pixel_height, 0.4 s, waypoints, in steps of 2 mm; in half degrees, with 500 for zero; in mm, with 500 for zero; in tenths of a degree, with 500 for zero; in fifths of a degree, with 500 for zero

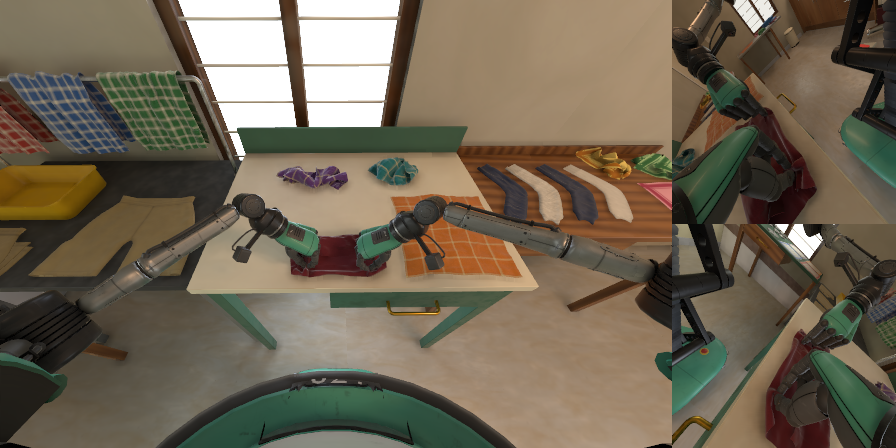R 86 520 285, 1 100 1, -100 1 -7, 0, tips 16 40 122, 16 55 123, 7 45 63, -10 43 56, -22 42 51. L -77 525 296, 1 100 1, -99 1 13, 0, tips 16 -39 123, 17 -54 124, 7 -45 63, -10 -43 56, -22 -42 51. Base. Head 0 48. Camera 1392, 0 77 64, 100 0 0

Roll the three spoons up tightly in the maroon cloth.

R369266442509502501500t500507497i501493497m500500500r500500500l500500500 L304263441509495500500t500489496i501510496m500500500r499500500l500500500 B500500500
